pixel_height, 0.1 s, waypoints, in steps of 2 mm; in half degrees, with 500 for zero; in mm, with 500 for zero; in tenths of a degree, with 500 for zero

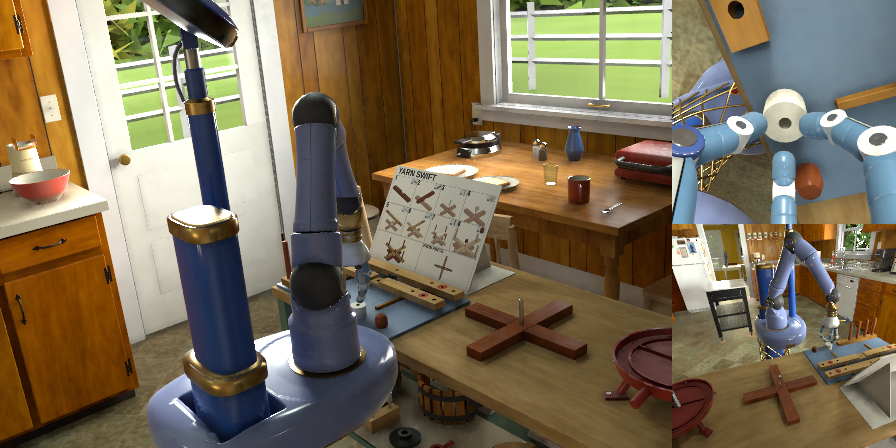R -27 749 1682, 0 100 0, 98 0 -19, 27, tips 0 -22 146, 18 11 146, -18 10 146. Base. Camera 1617, -3 31 95, 99 11 0

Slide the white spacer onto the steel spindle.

R356294434500500499520t500489500i510506500m489506500 B500499500
